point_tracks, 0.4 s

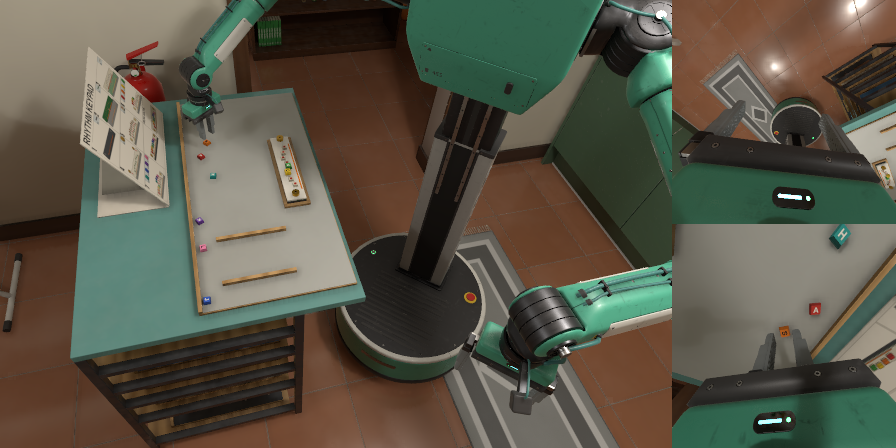R -398 -283 1478, -6 63 78, -58 61 -54, 25. L 262 258 791, -6 63 78, -87 -41 26, 110. Base. Camera 1063, 6 -63 -78
0: (199.8, 98.9, 1.385)
1: (211.2, 127.4, 1.491)
2: (200.4, 134.8, 1.466)
10: (519.6, 348.3, 0.698)
11: (456.6, 359.9, 0.809)
12: (532.2, 399.0, 0.774)
base: (0.000, 0.000, 0.000)

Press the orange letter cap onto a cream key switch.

0: (198.0, 102.4, 1.401)
1: (209.0, 130.3, 1.507)
2: (198.6, 137.8, 1.482)
10: (520.4, 348.1, 0.698)
11: (457.2, 359.6, 0.809)
12: (532.9, 398.7, 0.774)
